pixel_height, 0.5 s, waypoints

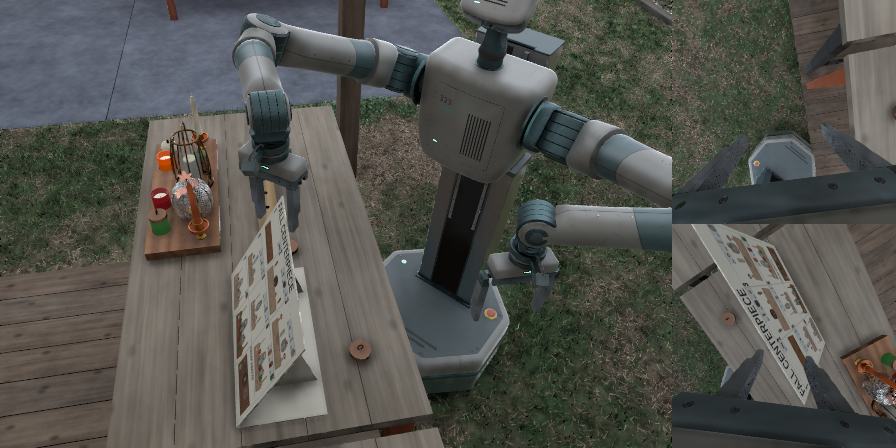R -113 752 791, 0 100 0, -88 -1 48, 70. L 386 920 684, 2 100 -2, -99 2 -15, 128. Base. Camera 1065, 1 70 72, 100 -2 0

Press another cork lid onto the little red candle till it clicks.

R328253284501478499500 L505309146501500501500 B500500500
